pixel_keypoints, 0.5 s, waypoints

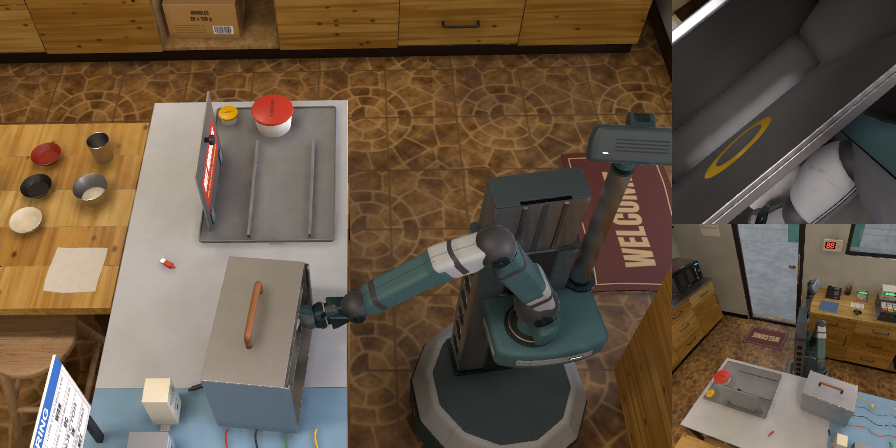R -174 274 1851, -66 69 -30, -74 -52 42, 60, tips 15 8 124, 20 83 125, 4 82 125. Base. Camera 1775, -3 -60 -80

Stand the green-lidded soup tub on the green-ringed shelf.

R460617500443694496409651504t500484500i500517500m500518500 B500500500
